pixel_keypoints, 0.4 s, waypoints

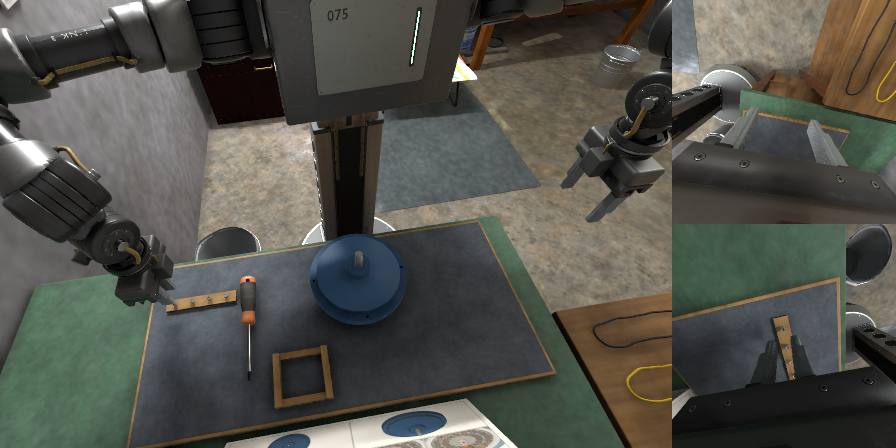R -329 134 651, 4 58 81, -16 -80 58, 20. L 441 -46 598, 3 58 81, 16 80 -58, 69. Base. Camera 672, -4 -58 -81

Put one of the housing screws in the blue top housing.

R311574560339628552342601550 L788384500 B500500500
